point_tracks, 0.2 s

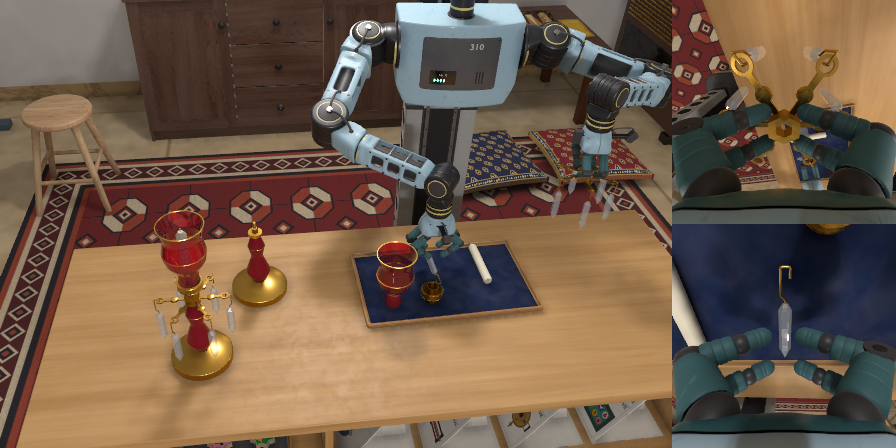R 240 77 1632, 0 78 62, -99 9 -12, 19, tips 19 -18 109, 19 18 109, -19 18 109, -19 -18 109. L 592 -114 1572, 0 78 62, -9 62 -78, 21, tips 19 19 109, 19 -19 109, -19 -19 109, -19 19 109. Base. Camera 1118, 1 -78 -62
0: (436.8, 215.7, 1.557)
1: (439.9, 253.3, 1.634)
2: (424.4, 254.9, 1.629)
3: (0.019, -0.018, 0.109)
4: (0.019, 0.018, 0.109)
5: (-0.019, 0.018, 0.109)
6: (-0.019, -0.018, 0.109)
10: (596.1, 131.3, 1.497)
11: (585.6, 180.1, 1.556)
12: (582.0, 170.2, 1.588)
13: (0.019, 0.019, 0.109)
14: (0.019, -0.019, 0.109)
15: (-0.019, -0.019, 0.109)
16: (-0.019, 0.019, 0.109)
base: (0.000, 0.000, 0.000)

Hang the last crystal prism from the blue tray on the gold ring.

0: (436.6, 217.8, 1.562)
1: (439.4, 255.3, 1.639)
2: (423.9, 256.8, 1.634)
3: (0.019, -0.017, 0.109)
10: (596.1, 131.2, 1.496)
11: (584.3, 178.1, 1.561)
12: (583.3, 171.8, 1.582)
13: (0.019, 0.011, 0.104)
14: (0.020, -0.006, 0.100)
15: (-0.018, -0.007, 0.101)
16: (-0.018, 0.007, 0.101)
